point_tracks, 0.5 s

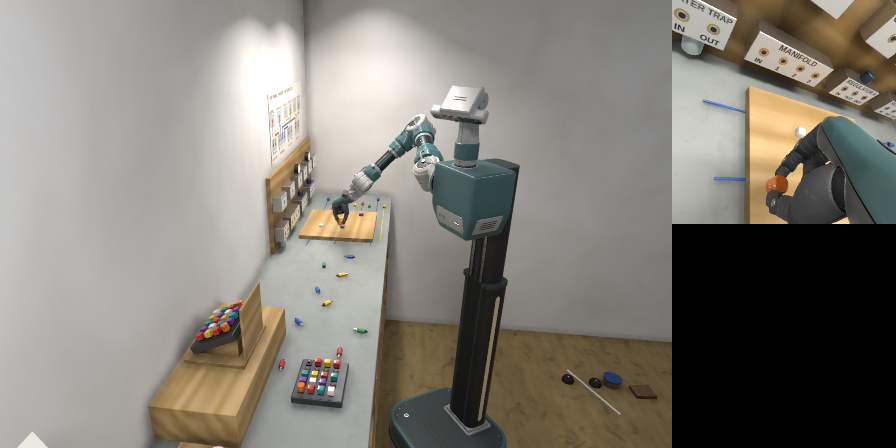R 21 -14 2016, 1 92 39, -80 -23 55, 5, tips 15 32 124, 16 59 125, 6 45 63, -10 43 56, -22 41 51. Base. Camera 866, 0 -92 -39
0: (339.6, 194.4, 1.969)
1: (342.0, 220.5, 2.009)
2: (337.4, 219.2, 2.023)
3: (0.015, 0.032, 0.124)
4: (0.016, 0.059, 0.125)
5: (0.006, 0.045, 0.063)
6: (-0.010, 0.043, 0.056)
7: (-0.022, 0.041, 0.051)
base: (0.000, 0.000, 0.000)

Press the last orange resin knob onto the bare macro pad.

0: (333.9, 204.8, 1.850)
1: (336.4, 231.9, 1.893)
2: (331.8, 231.3, 1.899)
3: (0.017, 0.049, 0.118)
4: (0.019, 0.044, 0.120)
5: (0.006, 0.044, 0.064)
7: (-0.021, 0.041, 0.052)
